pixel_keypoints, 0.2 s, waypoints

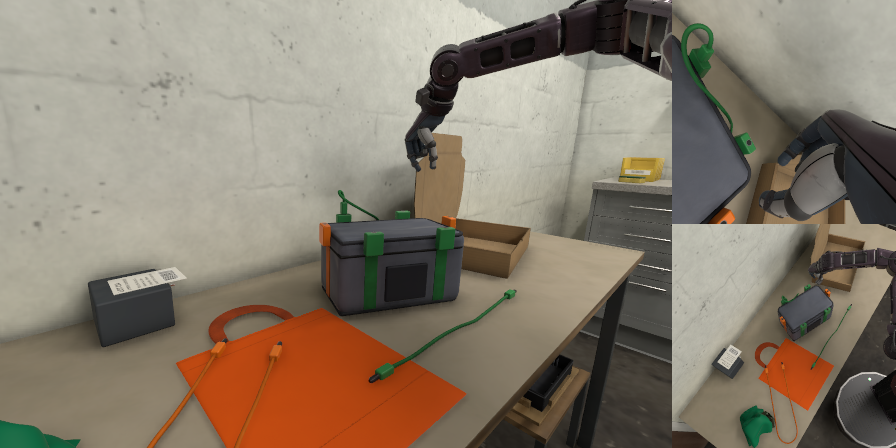R 196 -130 736, 25 95 18, -52 -2 86, 17, tips 12 18 105, 12 60 106, 5 37 62, -9 34 55, -18 33 50. Base. Camera 314, 1 -97 -22

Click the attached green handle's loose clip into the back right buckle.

R575329499594410495580413503t500500500i500500500m500500499r500500499l500500500 B466472525
